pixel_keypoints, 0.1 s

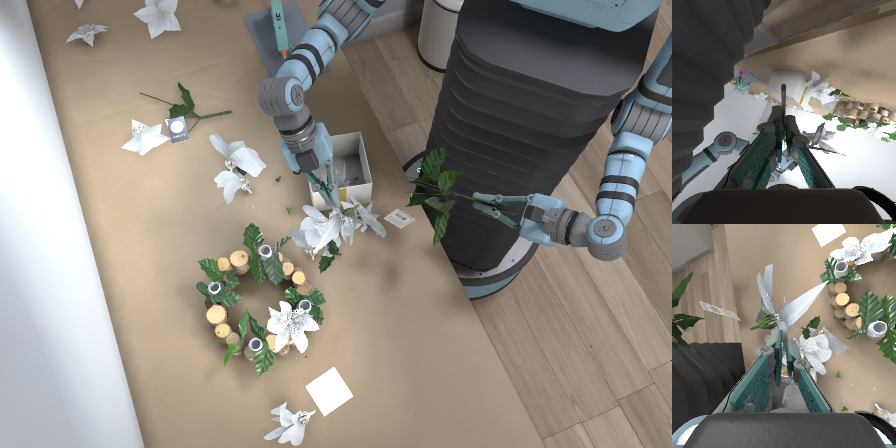R -10 -56 1139, 35 68 64, -93 28 22, 4. L 283 -40 1141, -75 -28 60, -32 95 4, 2. Camera 1230, -1 -39 -92

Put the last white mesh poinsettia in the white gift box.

R464368513489439513480442513 L710505490648486492651475493
